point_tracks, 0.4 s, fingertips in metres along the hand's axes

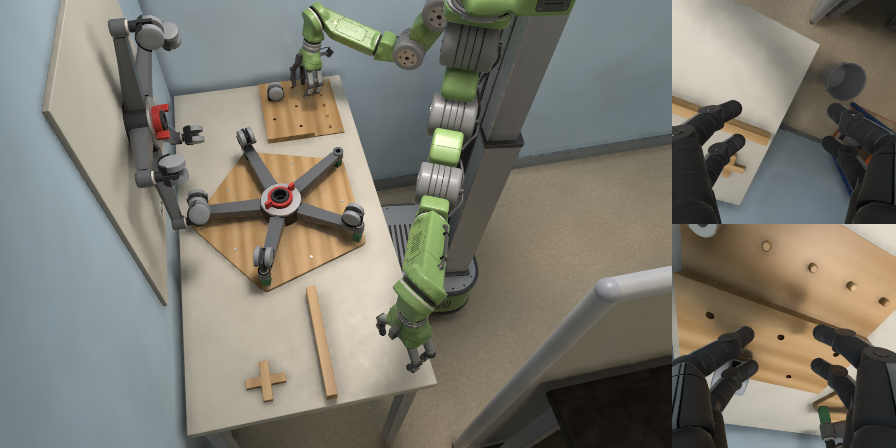R -109 -470 1768, -19 67 72, 58 67 -47, 54, tips 18 -35 147, 18 35 147, -18 35 147, -18 -35 146. L 145 260 1110, -1 57 82, 56 68 -46, 78, tips 18 47 146, 18 -47 147, -18 -47 146, -18 47 147. Base. Camera 1259, 1 -57 -82
0: (308.8, 55.6, 1.681)
1: (297.6, 81.3, 1.785)
2: (309.4, 92.9, 1.750)
3 thumb: (0.018, -0.035, 0.147)
4 index: (0.018, 0.035, 0.147)
5 middle: (-0.018, 0.035, 0.147)
6 ring: (-0.018, -0.035, 0.146)
10: (409.2, 320.4, 1.012)
11: (416.4, 361.4, 1.088)
12: (388.1, 325.4, 1.133)
13 thumb: (0.018, 0.047, 0.146)
14 index: (0.018, -0.047, 0.147)
15 middle: (-0.018, -0.047, 0.146)
16 ring: (-0.018, 0.047, 0.147)
base: (0.000, 0.000, 0.000)

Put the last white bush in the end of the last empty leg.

0: (317.2, 44.2, 1.740)
1: (307.7, 66.9, 1.852)
2: (312.9, 79.9, 1.812)
5 middle: (-0.018, 0.034, 0.146)
10: (409.1, 320.4, 1.012)
11: (416.4, 361.4, 1.088)
12: (388.1, 325.4, 1.133)
13 thumb: (0.018, 0.048, 0.146)
14 index: (0.018, -0.048, 0.147)
